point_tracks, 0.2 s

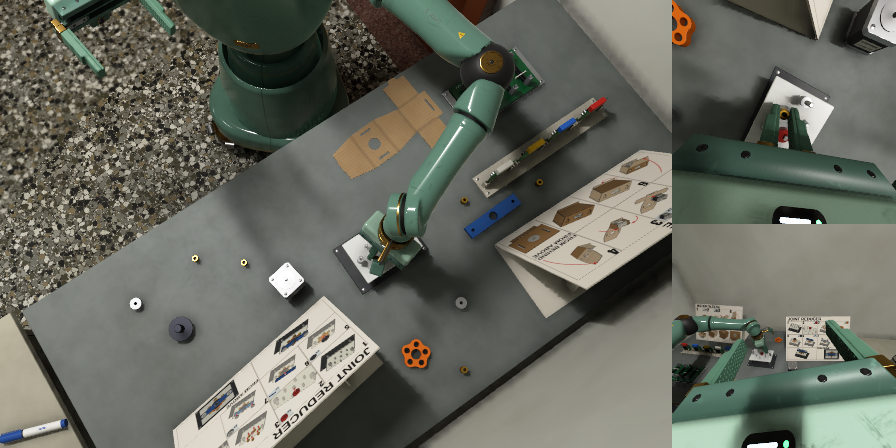R -288 -253 798, 67 75 -2, -70 61 -36, 110. L 86 71 1174, -20 42 89, -75 -64 14, 13. Base. Camera 1241, 0 -22 -98
0: (77.1, -17.6, 0.800)
1: (169.4, 22.5, 0.821)
2: (93.2, 68.2, 0.774)
10: (392.4, 234.0, 1.067)
11: (370.0, 252.1, 1.176)
12: (382.0, 262.3, 1.171)
base: (0.000, 0.000, 0.000)

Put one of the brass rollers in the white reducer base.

0: (77.1, -17.5, 0.800)
1: (169.4, 22.6, 0.821)
2: (93.2, 68.2, 0.774)
10: (392.2, 234.8, 1.072)
11: (372.2, 254.7, 1.180)
12: (379.5, 260.9, 1.177)
